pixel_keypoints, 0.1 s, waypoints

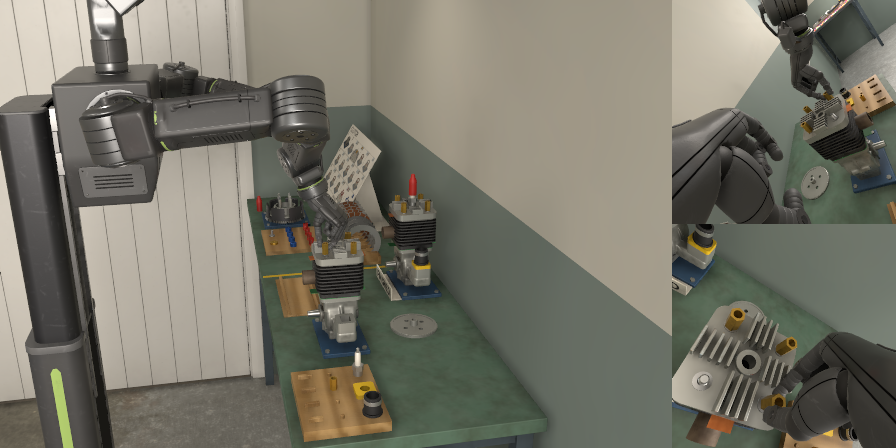R -21 43 1483, -23 90 36, 97 25 -2, 3, tips 13 28 104, 14 49 106, 6 38 53, -8 35 47, -18 35 43. L -75 -114 1693, 18 98 7, -50 3 86, 18, tips 14 -18 90, 14 -60 91, 5 -36 62, -8 -34 55, -18 -32 50. Base. Camera 776, -2 -94 -34

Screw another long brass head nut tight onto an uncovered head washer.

R496455488486526502491531496t499499500i500500500m500500500r500500500l500500500 L459357500464431502473428498t500500500i500501500m500500500r500500500l501500500 B500500500
